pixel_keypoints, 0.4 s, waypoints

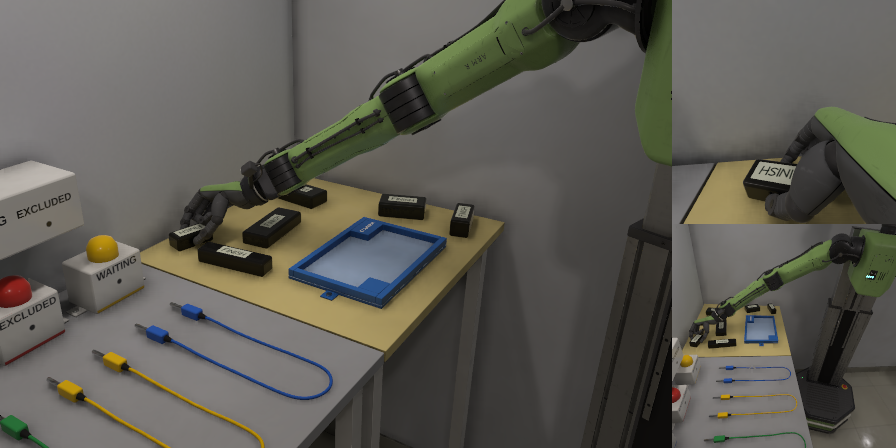R -277 17 1211, -55 83 -5, -67 -41 61, 20, tips 15 22 124, 15 70 125, 6 43 72, -10 41 64. Base. Camera 546, 1 -91 -42

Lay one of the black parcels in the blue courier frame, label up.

R390430498360512502353504494t501518496i502483496m500500496r500500496 B500500500
